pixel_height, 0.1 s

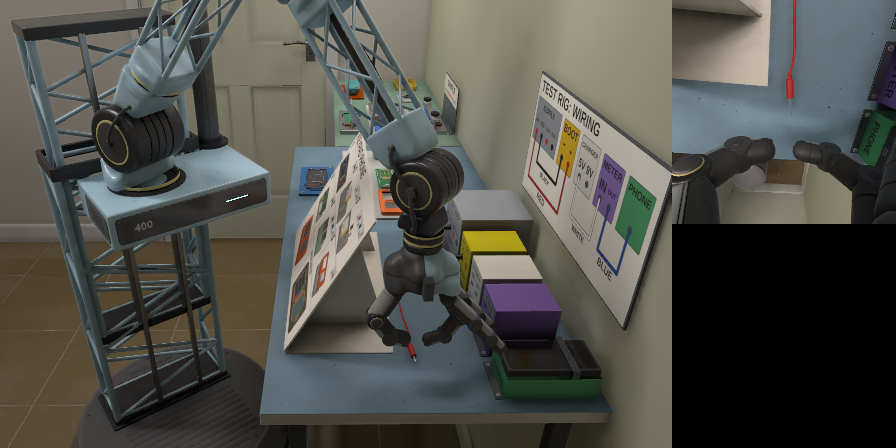R 133 612 704, 1 100 -6, 100 -1 4, 18, tips 0 -21 158, 30 124 157, 0 20 160, -30 125 157. Base. Camera 683, 0 49 87, 100 -1 0

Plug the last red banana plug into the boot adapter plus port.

R410344048503502502501t500500500i500500500m500500500r500500500 B500500500
